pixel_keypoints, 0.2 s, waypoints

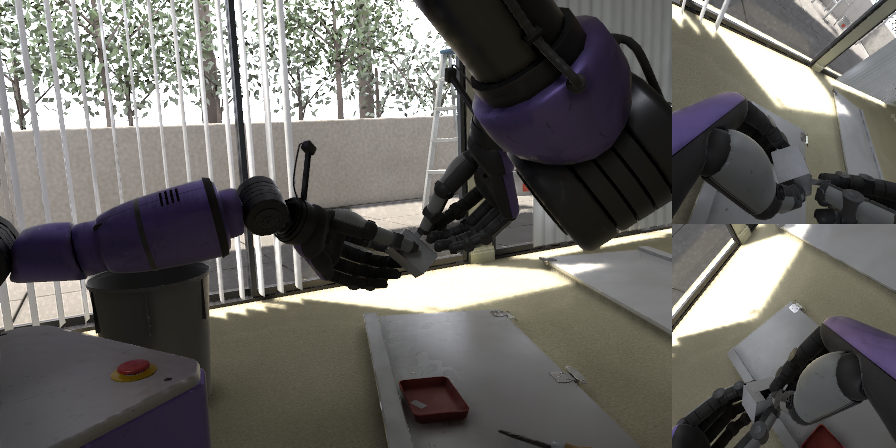R 195 6 1089, -64 67 37, 71 34 62, 0, tips 25 74 215, 37 91 219, 7 88 217, -22 88 213, -48 91 191. L 138 55 1126, 97 25 7, 14 -25 -96, 54, tips 26 -40 218, 36 -119 219, 7 -121 219, -22 -115 213, -48 -118 191. Camera 505, -6 -99 -15

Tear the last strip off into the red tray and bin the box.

R626430507587498500595503503t503514495i499489496m500498499r500500500l500500500 L509516500567532506559541494t501485497i501506499m501503499r500499500l500500500
